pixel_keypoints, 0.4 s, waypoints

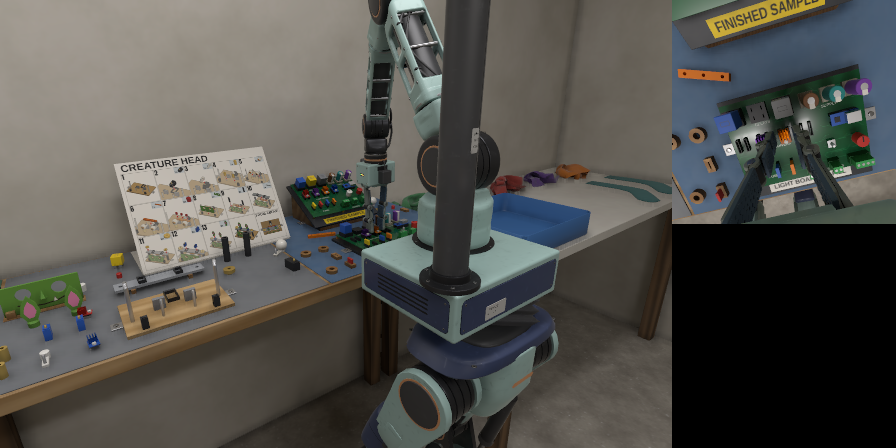R 116 -1 1196, 3 94 33, 83 -21 52, 29. Base. Camera 448, -3 -94 -33

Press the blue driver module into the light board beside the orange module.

R538434498533496500544492496 B500500500
